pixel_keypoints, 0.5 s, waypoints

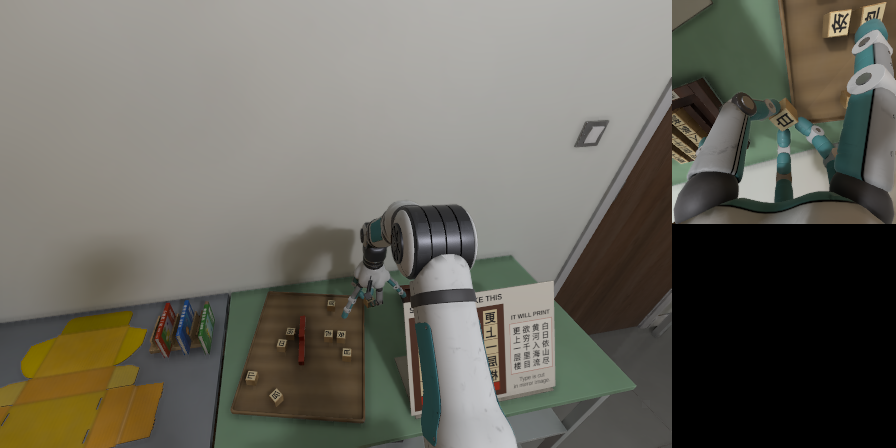R 106 234 995, 0 81 58, -40 -54 74, 29, tips 0 -21 146, 102 -33 138, 13 18 146, -14 19 146, -102 -33 138. Base. Camera 876, 0 -81 -58

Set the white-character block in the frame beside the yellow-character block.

R565547551565590561555585534t500502499i500500500m499498499r501498499l500500500 B500500500
